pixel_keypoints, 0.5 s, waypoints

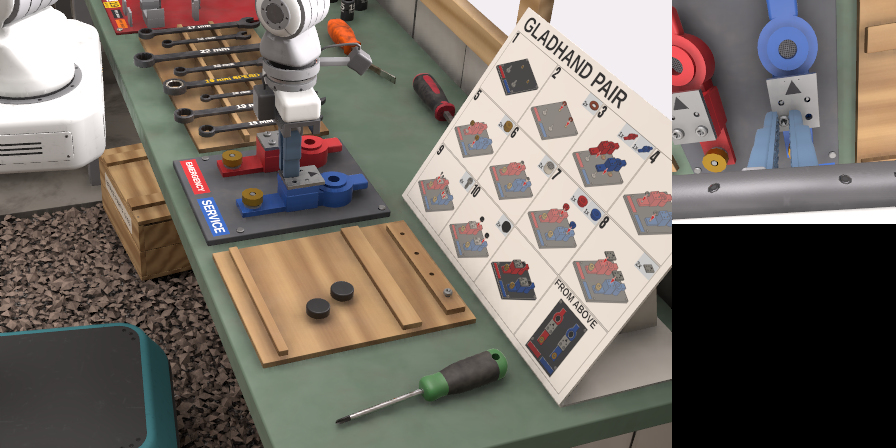R -61 -78 1351, -4 82 57, 29 55 -78, 9. Base. Camera 775, 5 -82 -57

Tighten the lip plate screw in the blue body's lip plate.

R454286499453402498452415502 B500500500
